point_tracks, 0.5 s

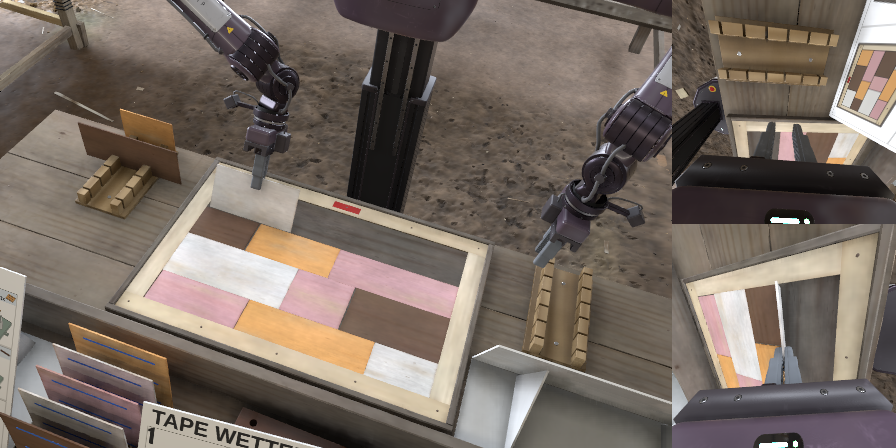R -159 -84 1299, -22 91 36, 25 -30 92, 2. L 367 53 1139, -28 67 68, -32 61 -73, 24. Base. Camera 979, 9 -68 -73
0: (267.8, 124.5, 1.256)
1: (254.7, 182.8, 1.289)
2: (258.7, 180.1, 1.309)
10: (577.9, 206.4, 1.057)
11: (540.5, 261.1, 1.123)
12: (542.5, 245.3, 1.155)
base: (0.000, 0.000, 0.000)

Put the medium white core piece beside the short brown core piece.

0: (266.8, 124.2, 1.257)
1: (253.9, 182.3, 1.291)
2: (257.6, 179.9, 1.309)
10: (578.4, 206.6, 1.057)
11: (541.0, 261.4, 1.123)
12: (543.0, 245.5, 1.155)
